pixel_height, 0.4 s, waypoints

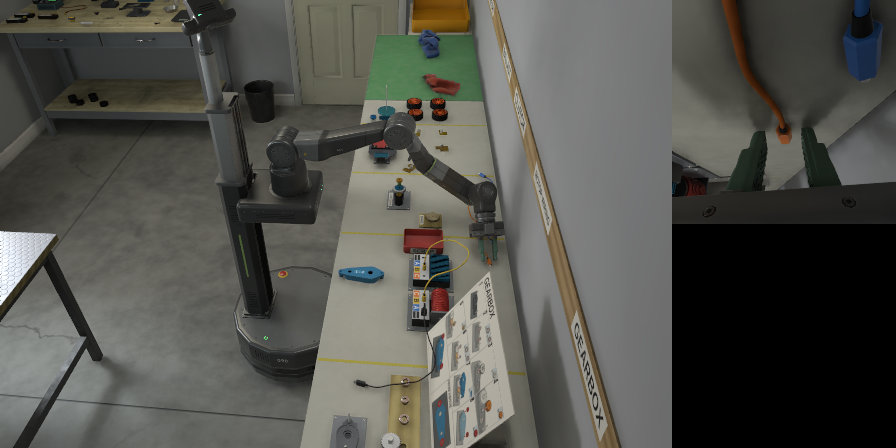R 456 1331 1422, 3 71 -71, 100 0 3, 30. Base. Camera 1350, -3 63 78, 100 5 0

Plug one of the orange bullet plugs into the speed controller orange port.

R488258014500499500470 B500500500
